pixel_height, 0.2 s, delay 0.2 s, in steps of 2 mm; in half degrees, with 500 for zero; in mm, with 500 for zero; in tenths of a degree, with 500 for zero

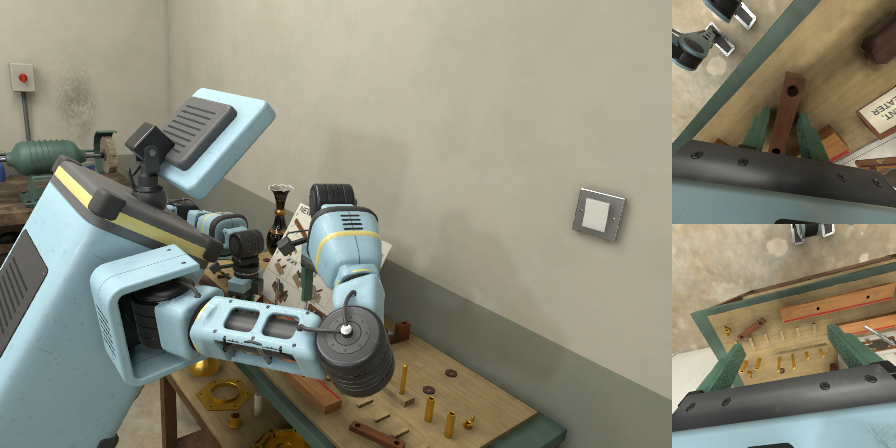R 9 451 889, 0 100 0, -60 0 80, 110. L -199 674 1245, 0 100 -1, 32 1 95, 36. Base. Camera 1487, 2 30 95, 100 -7 0

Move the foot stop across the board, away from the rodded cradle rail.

R323306518 L244317404500500500464 B500500500
